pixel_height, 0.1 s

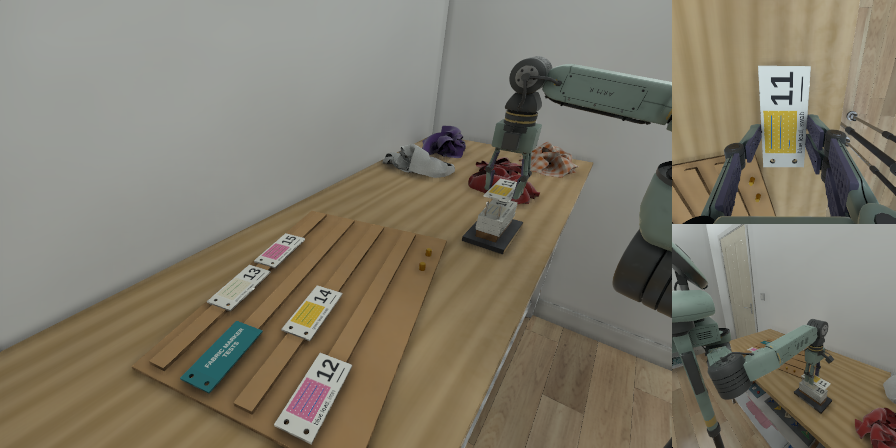R 399 344 794, 0 100 0, 79 0 -61, 55. Base. Camera 479, 0 49 87, 100 0 0

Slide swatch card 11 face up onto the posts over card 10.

R502186134500500500491
